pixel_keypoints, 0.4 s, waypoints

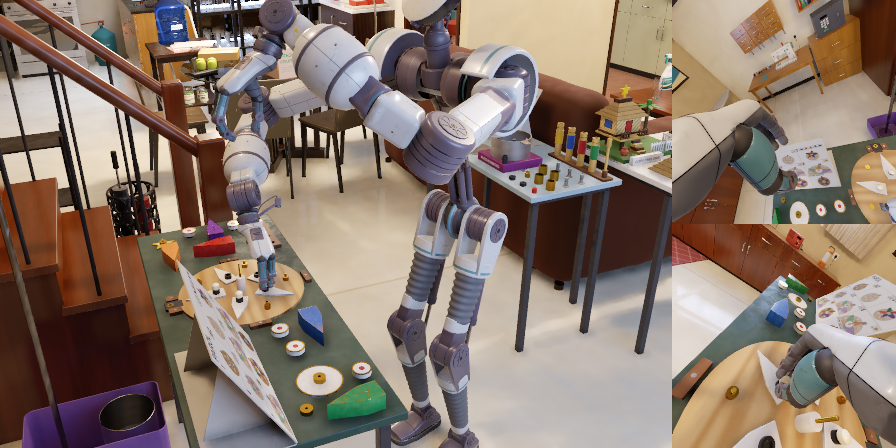R -201 161 1921, 4 90 44, 30 41 -86, 9, tips 21 43 153, 31 71 155, 5 74 155. L -211 -214 1495, 4 90 44, 77 -31 56, 50, tips 22 -23 153, 30 -93 155, 6 -93 154. Camera 1819, -3 -90 -43

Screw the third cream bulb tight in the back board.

R427527501432580498429585502t502516495i499490496m501492497 L400276500419350502391361499t500501501i500499500m500500501
